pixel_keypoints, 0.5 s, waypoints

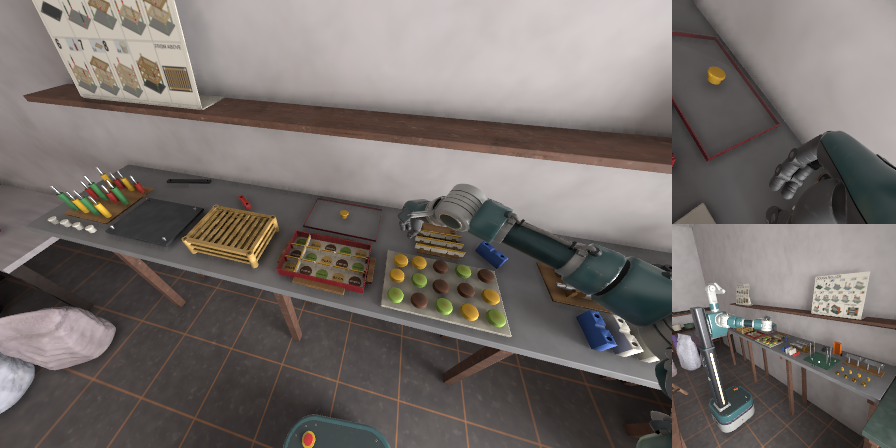R 209 18 653, -1 65 76, -17 -75 64, 13, tips 15 33 125, 24 60 126, 7 61 125, -10 41 66, -21 39 59. Base. Head 9 46. Camera 542, 0 -70 -72

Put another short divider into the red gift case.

R615458523601509523599499514t500501500i500500499m500500500r500500500l500500500 B500500500
